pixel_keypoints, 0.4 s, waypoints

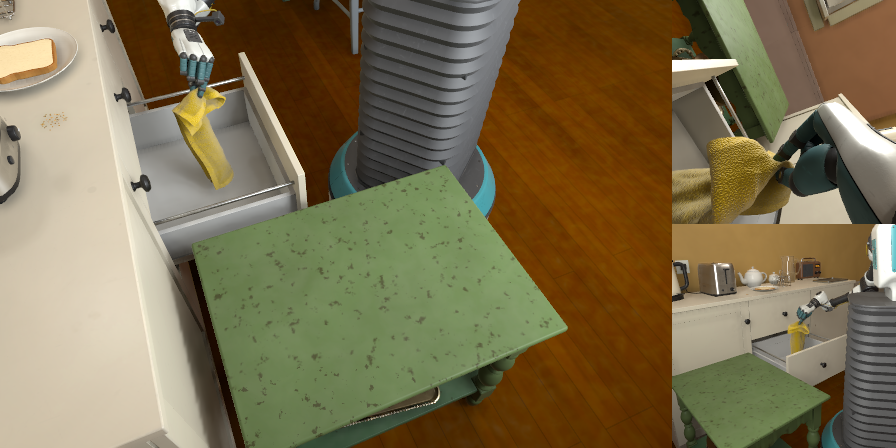R -321 -309 1122, -13 93 34, 65 35 -68, 0, tips 7 36 124, 17 48 125, 6 45 63, -10 43 56, -22 42 51. Camera 1383, 0 -60 -80

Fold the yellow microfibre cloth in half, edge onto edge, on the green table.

R365233477360313479366316484t509514496i502487495m500500500r500500500l500500500
